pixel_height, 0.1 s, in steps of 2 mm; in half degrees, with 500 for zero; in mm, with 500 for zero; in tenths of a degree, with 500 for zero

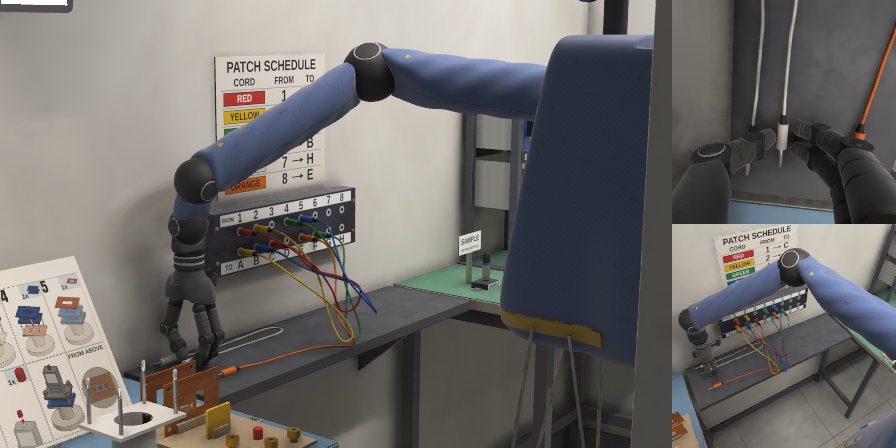R -287 639 2017, -1 100 0, 83 1 -56, 20, tips 0 -22 177, 15 21 178, -15 21 178. Base. Camera 1481, 0 18 98, 100 0 0

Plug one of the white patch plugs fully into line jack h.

R190356419499500499501t500500500i500501500m500500500 B500500500
